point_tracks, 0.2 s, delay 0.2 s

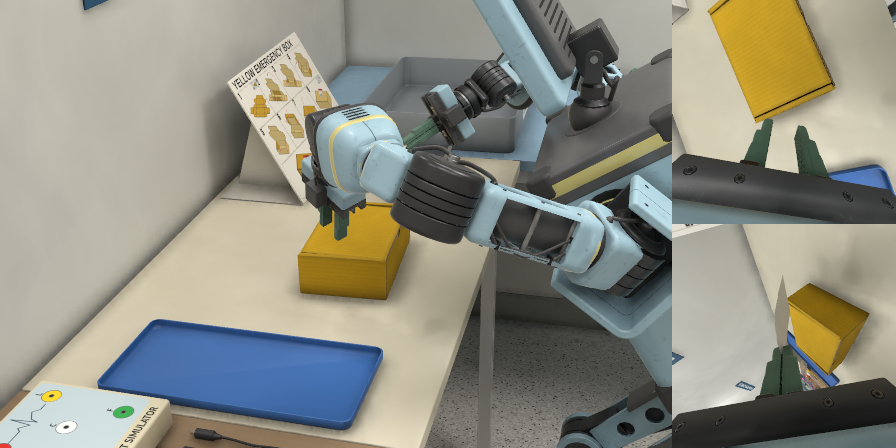R 140 -157 1876, -81 57 -16, 52 82 24, 0. L -4 2 1617, 0 69 73, 60 58 -55, 30. Base. Camera 1690, -4 -90 -42
0: (456.6, 107.5, 1.896)
1: (405.0, 137.1, 1.874)
2: (410.3, 145.9, 1.879)
10: (332.4, 172.0, 1.530)
11: (341.4, 233.0, 1.604)
12: (323.4, 215.6, 1.631)
base: (0.000, 0.000, 0.000)

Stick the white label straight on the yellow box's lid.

0: (432.3, 127.5, 1.817)
1: (378.2, 158.6, 1.794)
2: (383.7, 167.7, 1.799)
10: (332.3, 172.1, 1.530)
11: (341.4, 233.0, 1.604)
12: (323.4, 215.7, 1.631)
